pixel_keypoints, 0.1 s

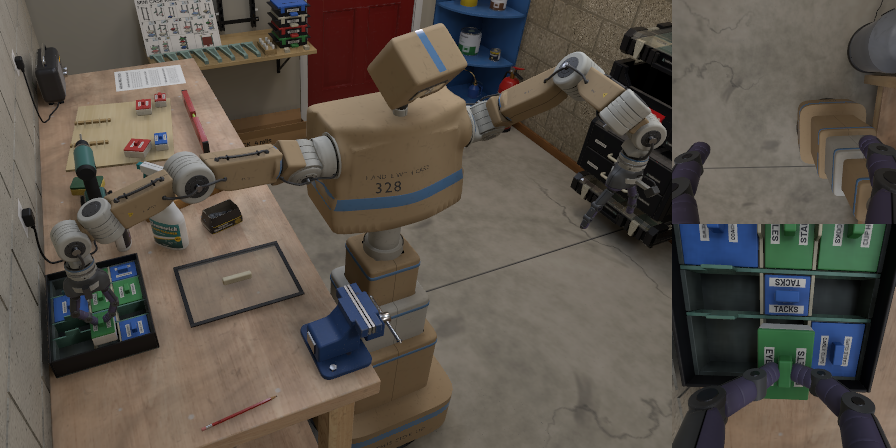R -543 217 1271, -2 78 63, 92 -24 32, 5, tips 0 -11 145, 0 11 146. L 662 -19 1344, -2 77 63, -91 25 -33, 126, tips 0 75 146, 0 -74 147. Base. Camera 1965, 2 -78 -63

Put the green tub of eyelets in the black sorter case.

R253594510262650510270647508t500522489i500468481 L787426500 B500500500
